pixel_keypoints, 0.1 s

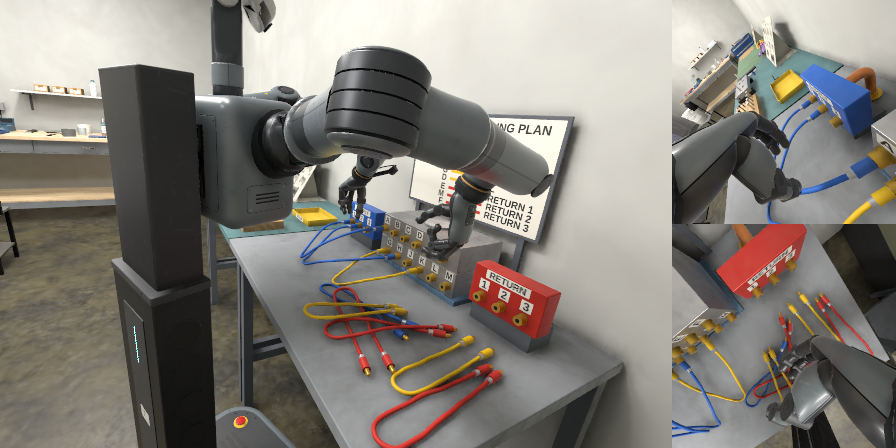R 199 22 720, -62 23 75, 26 96 -9, 48, tips 17 14 123, 26 79 124, 6 79 125, -13 40 67. L 56 -40 1099, -6 96 28, 49 27 -83, 48, tips 17 -15 124, 26 -79 125, 6 -79 124, -13 -40 66. Base. Camera 1279, 8 -95 -30

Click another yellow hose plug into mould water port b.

R641495497584490498594539497t500500500i500500500r500500500 L518428498522486495509476502t500500500i500500500m500500500r500500500 B500500444
